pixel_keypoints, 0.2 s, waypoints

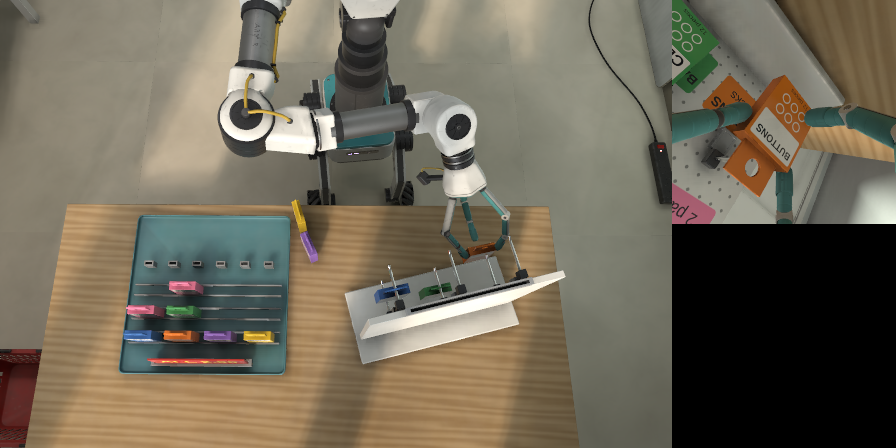R 299 43 1057, 32 79 52, 80 -52 29, 55, tips 0 -37 199, 23 13 198, -33 19 200. Base. Camera 1139, 0 -30 -95

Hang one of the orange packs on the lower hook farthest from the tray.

R636494490635572494656549490t500506499i500500500m507491498 B500500500
